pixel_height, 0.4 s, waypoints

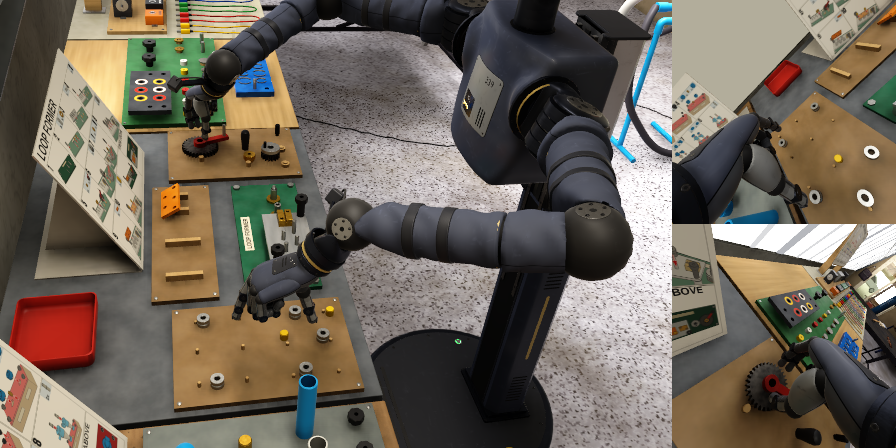R -253 835 1438, 0 100 0, -54 0 84, 42, tips 15 18 124, 24 75 125, 6 75 125, -10 40 66, -21 39 60. L -36 779 786, 1 100 0, 100 -1 2, 71, tips 15 12 123, 15 -105 124, 6 -44 74, -10 -41 66, -21 -39 60. Base. Camera 890, 5 60 80, 100 -8 0

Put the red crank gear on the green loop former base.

R199134037501502500499i500500500m500500500r500500499l500500500 L273314111500500500473t500482502i500522502m500500500r500500499l500500500 B500500500
